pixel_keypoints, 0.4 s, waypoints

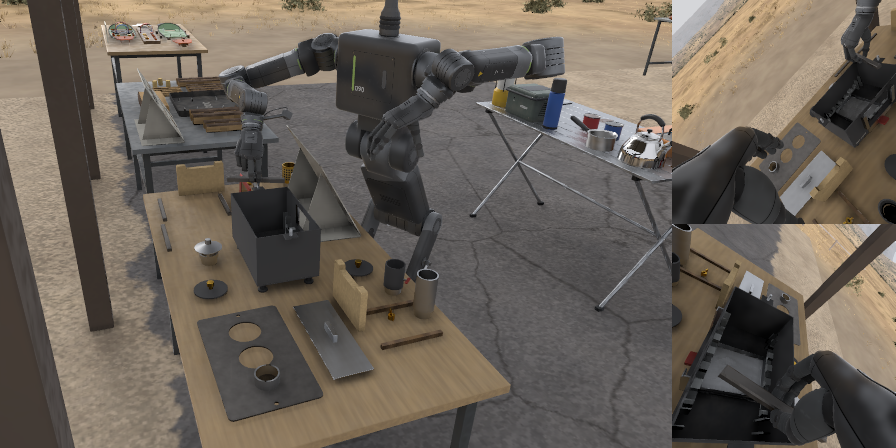R -238 -138 1663, -6 87 49, 3 49 -87, 8, tips 15 34 124, 24 57 125, 6 57 125, -10 43 56, -22 42 51. L 140 -167 1308, -4 89 46, 99 -2 13, 96, tips 15 12 123, 21 -106 124, 4 -106 125, -13 -107 122, -28 -104 102. Base. Camera 883, 4 -89 -45

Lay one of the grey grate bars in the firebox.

R429386493430441491429445496t502524490i497487495m499488494r500500500l500500500 L564316499 B500500500
